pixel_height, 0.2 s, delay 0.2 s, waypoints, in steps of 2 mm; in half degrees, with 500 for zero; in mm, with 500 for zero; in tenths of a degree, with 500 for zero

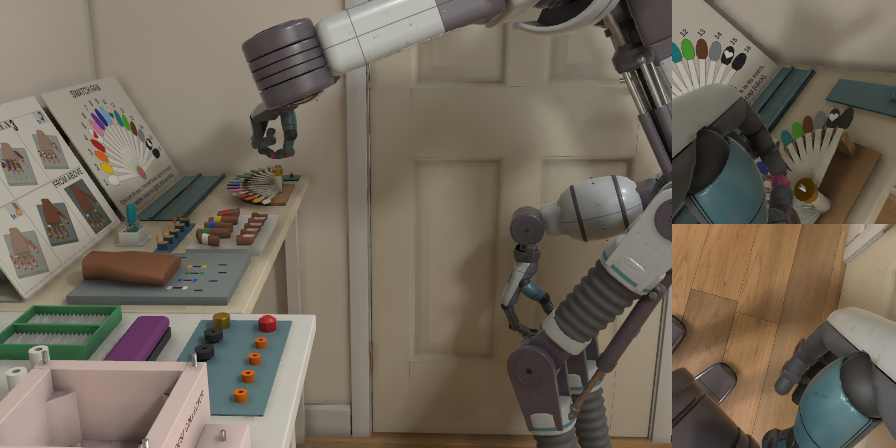R 483 758 1664, 58 77 -25, -72 63 29, 37, tips 21 29 153, 30 87 155, 6 87 154. L -150 333 1679, -3 100 1, 82 3 -57, 2, tips 24 -42 133, 27 -72 136, 9 -55 82. Base. Camera 1204, -1 28 96, 100 2 0

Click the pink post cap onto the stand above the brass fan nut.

R541326223500500500499t500499500i500500499m500499500 L275161431500500500499t500497499i501503499m500500500 B500500500
